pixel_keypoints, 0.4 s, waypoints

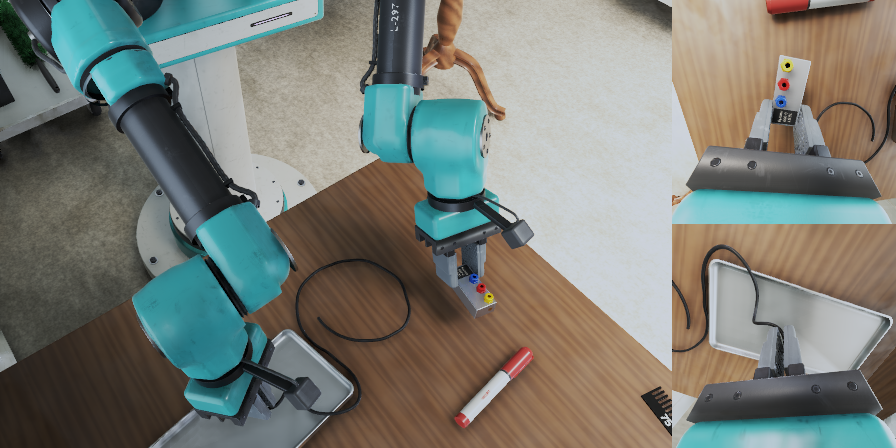R -93 205 760, 25 65 72, -30 76 -58, 5. L 162 58 869, 13 86 49, -91 31 -29, 29. Camera 1562, 0 -61 -79

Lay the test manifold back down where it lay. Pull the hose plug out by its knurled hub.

R379687500421754498415779502 L616472503620586518630574510
